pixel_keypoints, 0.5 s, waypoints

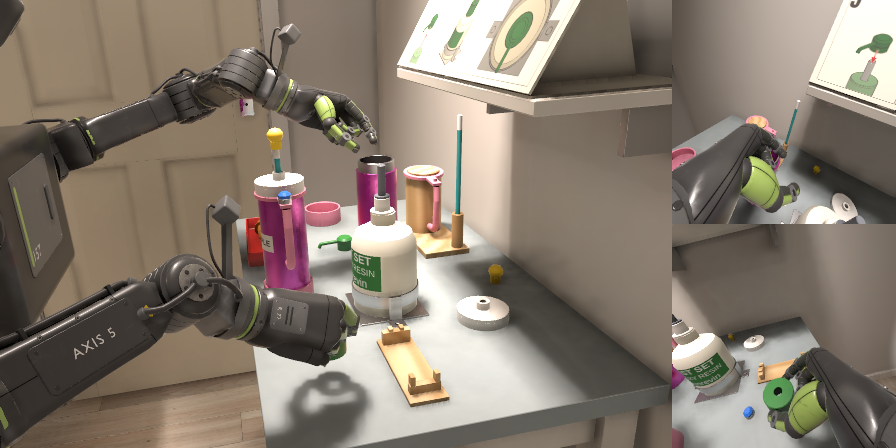R -11 131 714, 20 38 90, 97 3 -23, 27, tips 14 17 124, 15 73 125, 6 45 63, -10 42 57, -22 41 51. L 44 -138 946, 65 74 -17, -57 32 -76, 24, tips 15 -20 124, 15 -75 125, 6 -43 74, -10 -40 66, -21 -39 60. Base. Camera 446, -5 -94 -34

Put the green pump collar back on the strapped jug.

R475453432483518440508519447t503527494i504473492m500500500r500501499l500500500 L479300500517381498533371502t500500500i500500500m500500500l501500499 B500500500
